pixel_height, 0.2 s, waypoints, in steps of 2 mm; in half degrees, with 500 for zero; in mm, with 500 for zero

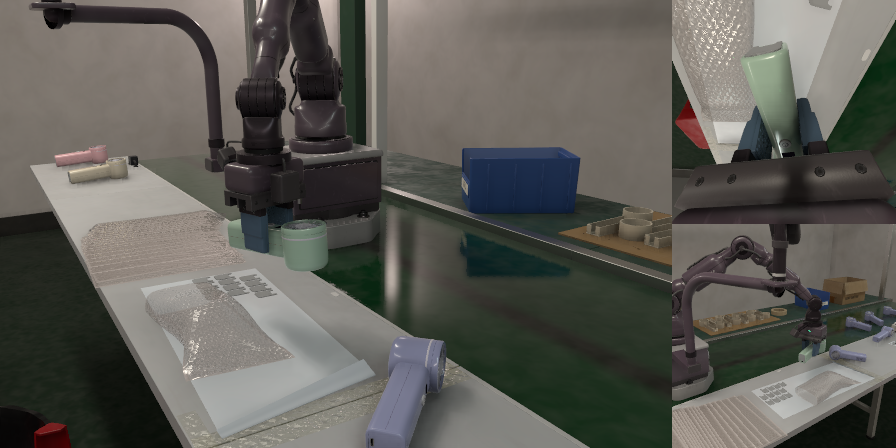R -94 242 800, 0 100 0, 67 0 74, 30. Camera 1114, -1 27 96, 100 2 0

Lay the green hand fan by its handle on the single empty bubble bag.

R232246433499517500470
